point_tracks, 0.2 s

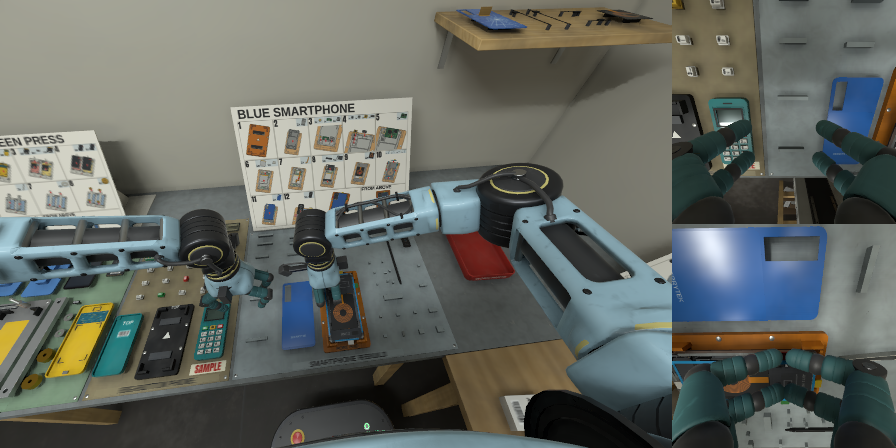R -17 156 614, 10 63 77, -12 -76 64, 2, tips 19 -9 109, 19 9 109, -19 6 108, -19 -6 108. L -198 163 547, 0 64 77, 99 -9 7, 60, tips 19 38 120, 19 -38 120, -19 -38 120, -19 38 120. Base. Head -8 50. Camera 600, 0 -64 -77
0: (320.7, 261.8, 0.521)
1: (328.5, 291.1, 0.607)
2: (327.6, 282.7, 0.621)
3: (0.019, -0.009, 0.109)
4: (0.019, 0.009, 0.109)
5: (-0.019, 0.006, 0.108)
6: (-0.019, -0.006, 0.108)
10: (225.5, 270.7, 0.455)
11: (262.6, 296.0, 0.550)
12: (225.0, 300.1, 0.544)
13: (0.019, 0.038, 0.120)
14: (0.019, -0.038, 0.120)
15: (-0.019, -0.038, 0.120)
16: (-0.019, 0.038, 0.120)
base: (0.000, 0.000, 0.000)
head: (-0.131, 0.872)

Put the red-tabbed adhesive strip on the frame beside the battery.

0: (320.7, 261.8, 0.521)
1: (328.4, 290.6, 0.607)
2: (327.6, 283.0, 0.620)
3: (0.019, -0.006, 0.108)
4: (0.019, 0.004, 0.105)
5: (-0.019, 0.005, 0.107)
6: (-0.019, -0.004, 0.107)
10: (225.5, 270.7, 0.455)
11: (262.5, 296.1, 0.551)
12: (225.0, 300.1, 0.544)
16: (-0.019, 0.039, 0.120)
